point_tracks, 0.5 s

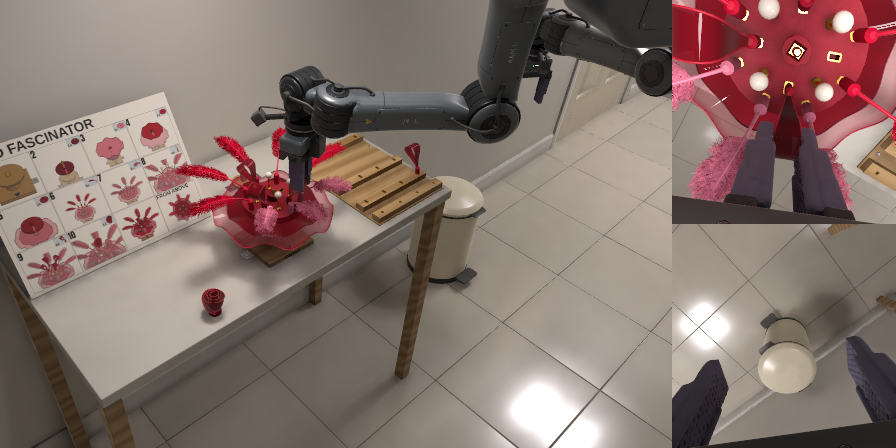R 503 -340 1627, -5 77 63, -97 10 -21, 94. L -73 -88 1228, -6 77 64, 42 -56 71, 19. Base. Camera 1703, 5 -77 -63
0: (531.7, 55.9, 1.552)
1: (539.0, 96.6, 1.639)
2: (501.0, 99.0, 1.616)
10: (300.9, 129.4, 1.151)
11: (303.6, 175.3, 1.242)
12: (294.8, 184.9, 1.214)
base: (0.000, 0.000, 0.000)

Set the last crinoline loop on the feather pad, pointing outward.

10: (300.7, 129.7, 1.150)
11: (305.6, 173.1, 1.248)
12: (292.7, 187.4, 1.208)
